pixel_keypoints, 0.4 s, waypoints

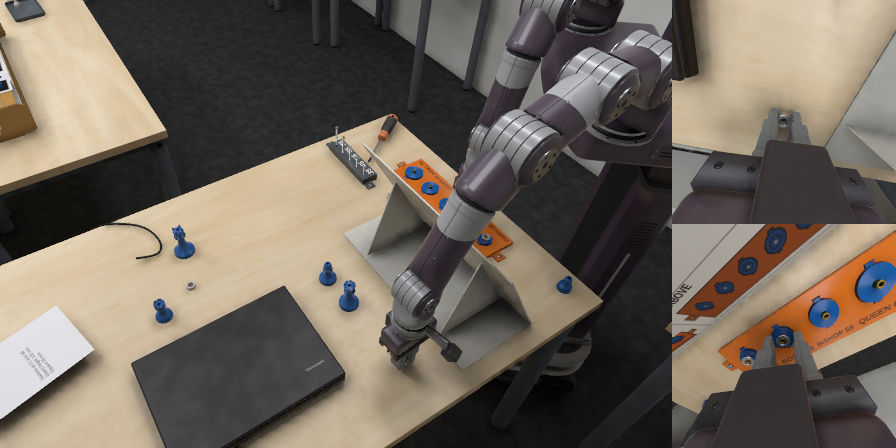R 313 -26 1233, -1 66 75, -15 -74 65, 28. L 130 259 999, 0 67 74, 80 -44 40, 19. Base. Camera 942, 0 -67 -75

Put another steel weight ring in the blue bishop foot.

R617365534 L633688412624731417616740424 B500500500
